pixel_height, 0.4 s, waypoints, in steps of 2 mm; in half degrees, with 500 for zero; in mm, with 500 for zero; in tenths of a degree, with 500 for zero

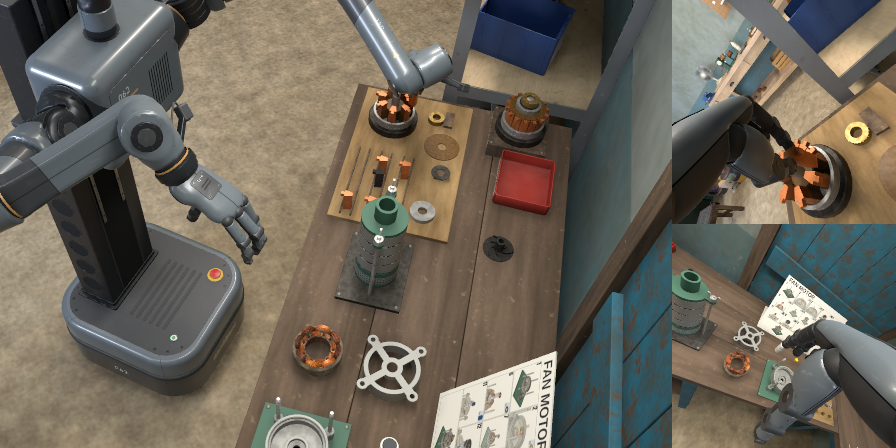R -126 959 699, 0 100 0, 91 0 -41, 96, tips 17 -13 122, 29 106 123, 6 107 125, -18 107 121. L 250 1200 1310, -19 97 14, -14 11 -98, 1, tips 16 -33 123, 24 -56 125, 6 -45 63, -14 -42 56. Base. Camera 2143, 4 80 60, 100 -5 0

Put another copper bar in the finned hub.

L410094458501500500499t504491498i499510497m500500500r500500500 B500500500
